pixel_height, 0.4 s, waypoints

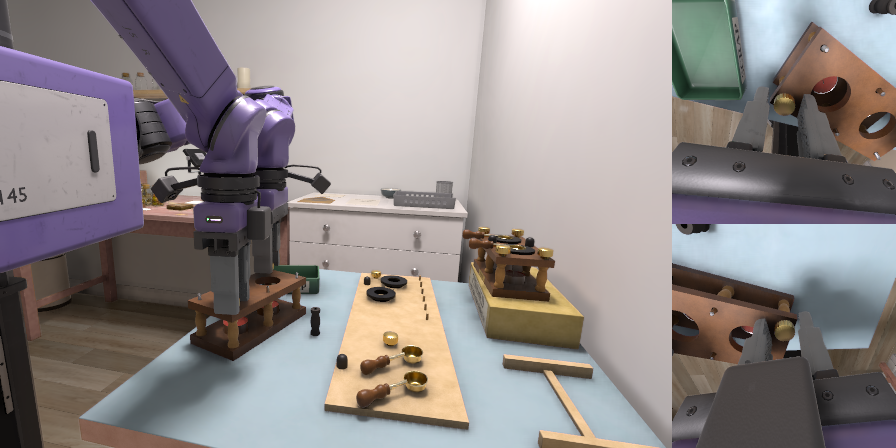R -125 183 431, 0 100 0, -7 0 -100, 30. L -110 183 581, 0 100 0, -12 0 -99, 31. Base. Camera 263, 0 20 98, 100 -2 0

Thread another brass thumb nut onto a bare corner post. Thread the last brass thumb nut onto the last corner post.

R247275107500471500500 L278243106500473500500 B500500500
